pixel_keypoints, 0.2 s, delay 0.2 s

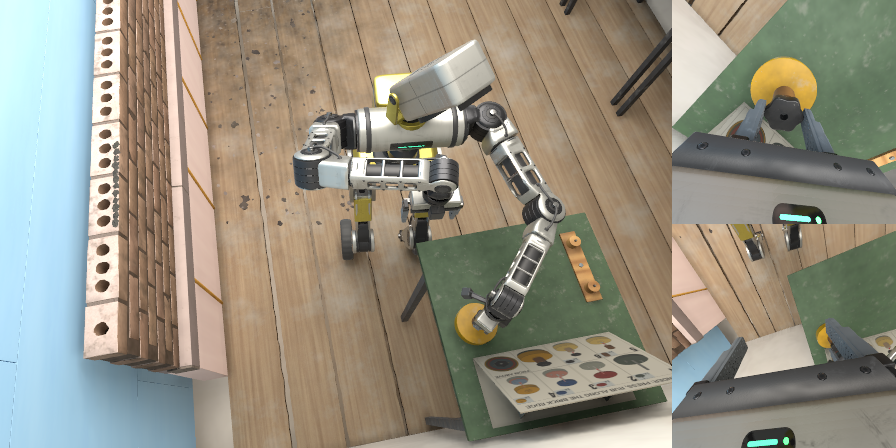R 232 -21 1132, 3 38 92, 100 -7 -1, 110. L 416 266 1265, 3 38 92, 67 -70 27, 49. Base. Camera 1401, -3 -38 -92

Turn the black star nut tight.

R598455500 L658627500657640492635638508 B500500500
